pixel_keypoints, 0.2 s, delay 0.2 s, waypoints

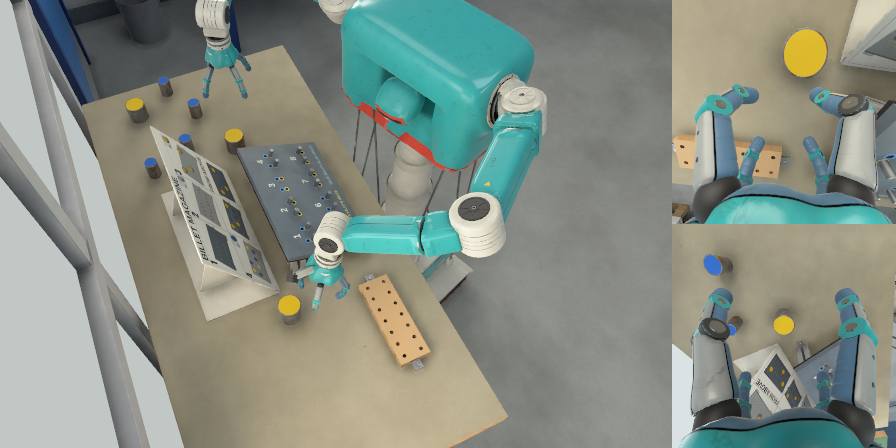R -294 -388 1541, 0 54 84, 70 60 -38, 126, tips 0 -73 123, 72 0 123, 0 72 123, -72 0 123. L -37 154 1329, -15 63 76, -97 -26 2, 74, tips 0 44 123, 43 0 123, 0 -43 123, -43 0 123. Base. Camera 1303, 0 -54 -84

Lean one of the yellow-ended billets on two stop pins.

R384232500 L459566498435597503475618498t500500500i501500500m500500500r500500500 B499500500
